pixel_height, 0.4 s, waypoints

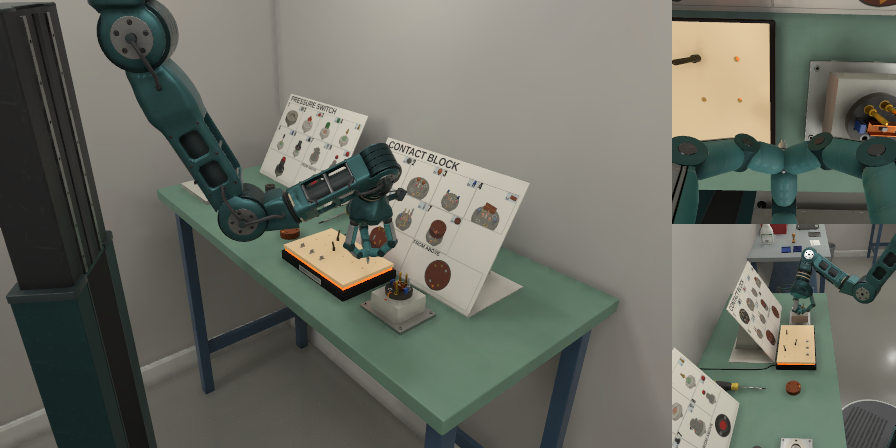R 66 550 988, 0 100 0, 15 0 -99, 0, tips 0 -8 136, 7 4 136, -8 4 135. Base. Camera 650, 0 43 90, 100 1 0

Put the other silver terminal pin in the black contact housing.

R388272095499500500500t500506496i491494493m508495494 B500500500
